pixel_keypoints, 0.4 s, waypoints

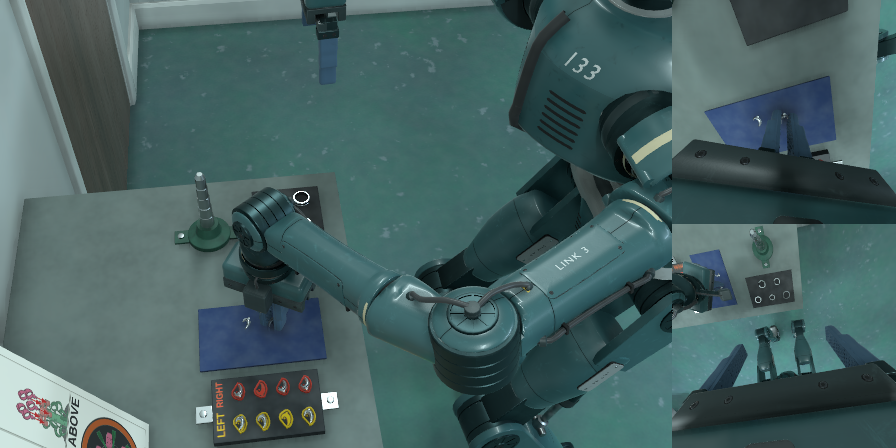R -23 -229 1061, -1 64 77, -20 -75 63, 110. L -87 129 1144, -1 64 77, 93 29 -23, 10. Base. Camera 978, 1 -64 -77

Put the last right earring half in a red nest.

R481123500 L429558476440647476426631479 B500500500
